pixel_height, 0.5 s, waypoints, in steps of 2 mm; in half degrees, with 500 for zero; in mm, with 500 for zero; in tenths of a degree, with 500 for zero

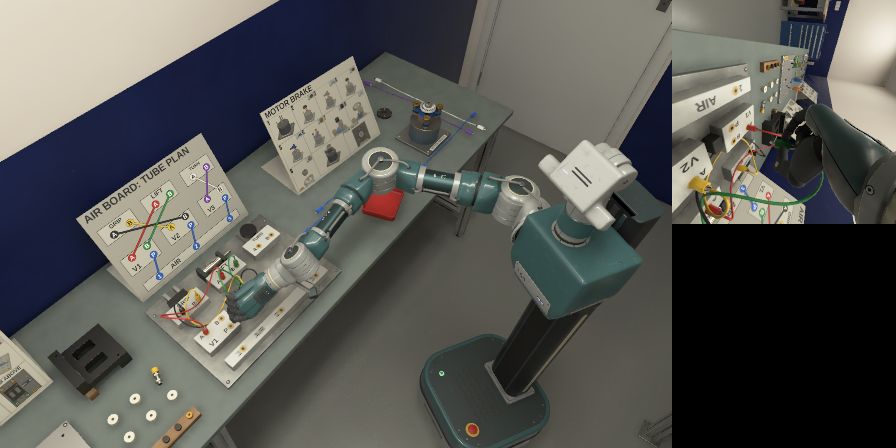R -260 1126 626, -76 58 29, -35 1 -94, 2, tips 18 34 107, 20 56 109, 6 45 63, -11 43 56, -22 42 51. Base. Camera 2100, 0 79 62, 100 0 0

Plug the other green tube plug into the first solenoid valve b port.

R213307458499496501498t502516491i502484489m500500500r500500500l501499501 B500500500
